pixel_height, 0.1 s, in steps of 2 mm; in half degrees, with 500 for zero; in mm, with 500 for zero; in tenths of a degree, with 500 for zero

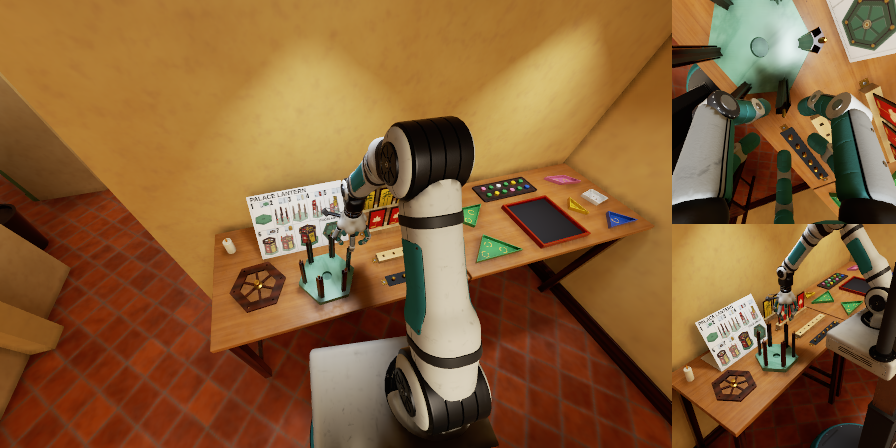R 55 747 556, 0 100 0, 95 0 32, 57, tips 0 -37 147, 35 -11 147, 21 29 146, -21 30 147, -35 -12 147. Base. Camera 1816, 0 76 65, 100 0 0

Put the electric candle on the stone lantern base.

R350238534500500500501t500500500i500500500m500500500r500500500l500500500 B510517511
